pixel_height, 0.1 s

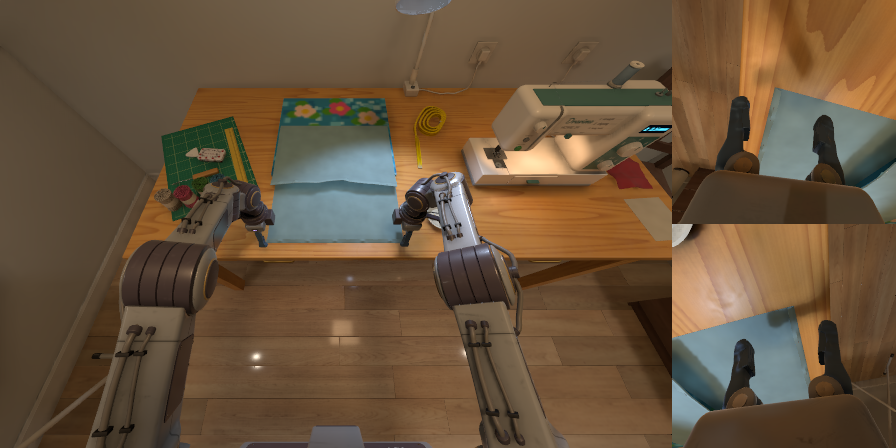R 201 610 290, 0 100 -3, 0 -3 -100, 72. L -214 611 287, 0 100 -4, -1 4 100, 72. Base. Head 0 63. Camera 667, 0 89 45, 100 0 0

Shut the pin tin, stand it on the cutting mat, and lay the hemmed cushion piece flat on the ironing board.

R400233034 L267233033500500500501 B500500500 E500500
